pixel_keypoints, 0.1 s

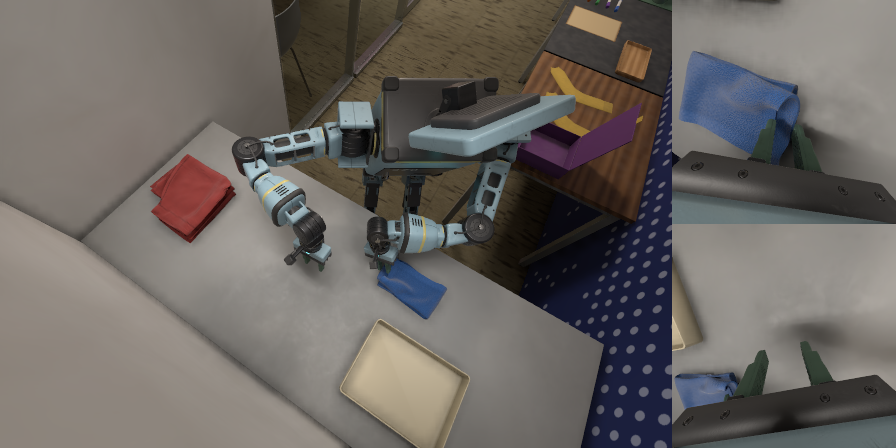R -72 132 1008, 1 59 81, -85 -42 31, 46. L 179 164 1128, 22 68 70, -82 -26 51, 24. Base. Camera 1907, 4 -43 -90

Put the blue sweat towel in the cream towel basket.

R475529500 L544534492541559496551566499 B500500500
